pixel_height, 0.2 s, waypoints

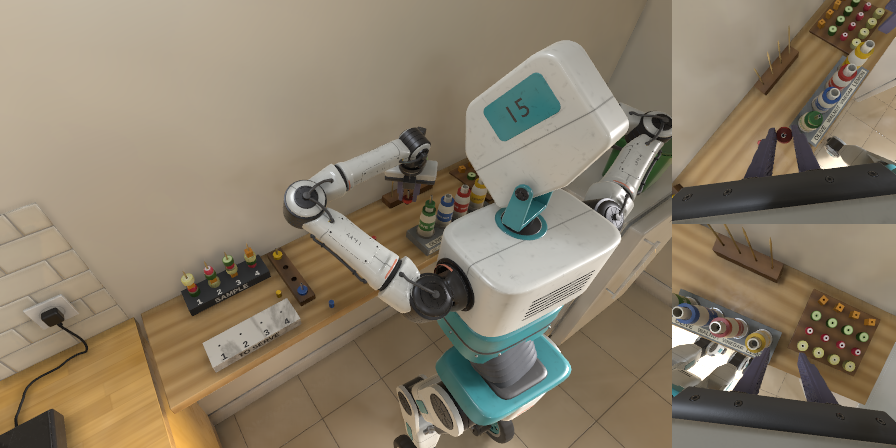R 492 778 1018, -10 99 10, 67 -1 74, 52. L 177 754 852, 8 93 36, 98 0 -21, 28. Base. Camera 921, -3 71 70, 100 4 0

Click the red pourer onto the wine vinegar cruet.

R497164143500500500500 L422185183501510499472 B500500500
